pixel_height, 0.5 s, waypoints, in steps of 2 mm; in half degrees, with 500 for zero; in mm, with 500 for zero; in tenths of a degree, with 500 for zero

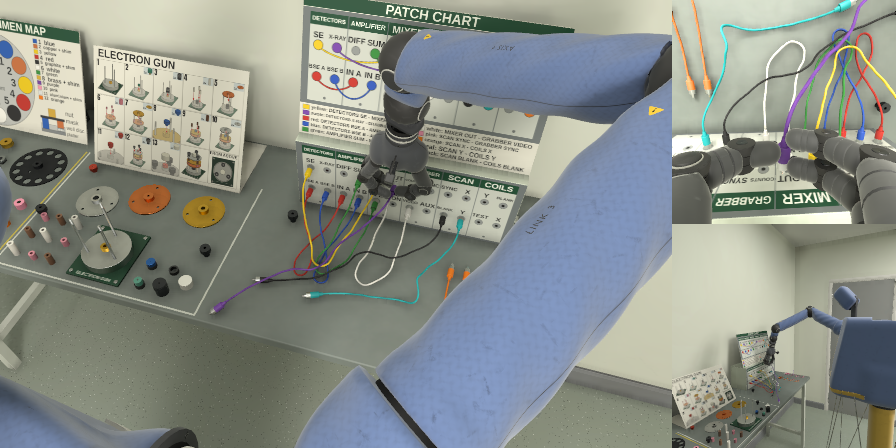R 117 808 794, 0 99 17, -94 -6 34, 5, tips 0 -15 159, 15 11 160, -15 14 161. Base. Camera 1843, 0 75 66, 100 0 0

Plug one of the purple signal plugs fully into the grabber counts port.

R407200490501500499495t500505498i500497498m500495498 B500500500
